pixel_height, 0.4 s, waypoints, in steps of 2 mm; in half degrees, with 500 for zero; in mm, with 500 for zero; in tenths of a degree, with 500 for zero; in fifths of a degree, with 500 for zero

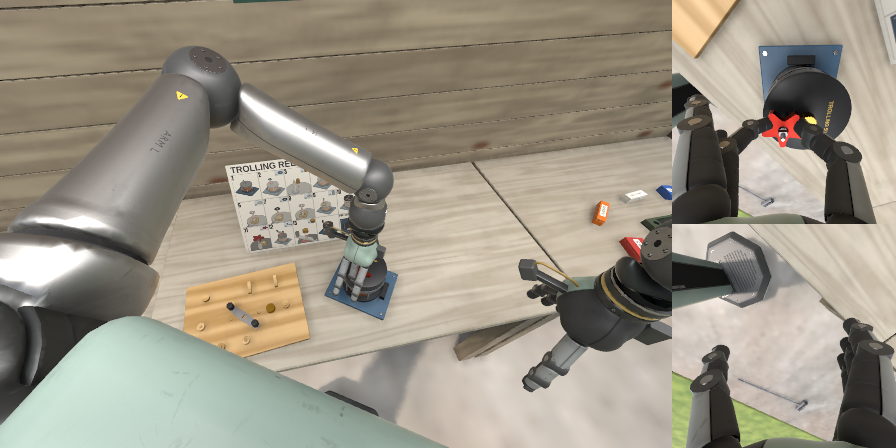R 321 429 120, -1 100 0, 58 1 82, 126, tips 0 -75 145, 23 74 147, 0 74 147, -23 74 147. L 62 619 344, 0 100 -1, 49 1 87, 21, tips 0 19 145, 23 -88 141, 0 -19 146, -23 -77 145. Base. Head 20 51. Camera 1611, 0 78 63, 100 0 0

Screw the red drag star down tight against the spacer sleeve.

R542336591 L359268496500498500510t500507500i500499499m500493500r500498499 B500500500 E499500
